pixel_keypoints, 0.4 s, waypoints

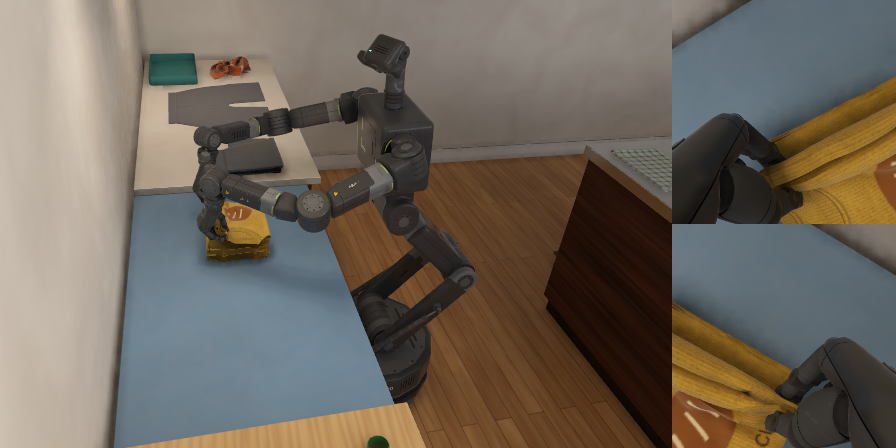R -409 -75 1989, 51 76 41, -85 52 10, 3, tips 15 34 126, 21 52 126, 6 53 127, -13 48 122, -28 49 109. L -362 22 1848, 41 53 74, 85 -51 -11, 3, tips 15 -34 125, 21 -52 126, 9 -52 126, -13 -47 122, -27 -49 110. Base. Camera 1153, 6 -83 -55

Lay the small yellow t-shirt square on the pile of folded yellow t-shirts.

R356432504379470503376474503t506545477i498476488m499486492r500500500l500500500 L360486504385513503382517503t505457477i499523488m497513493r500500500l500500500 B500500500
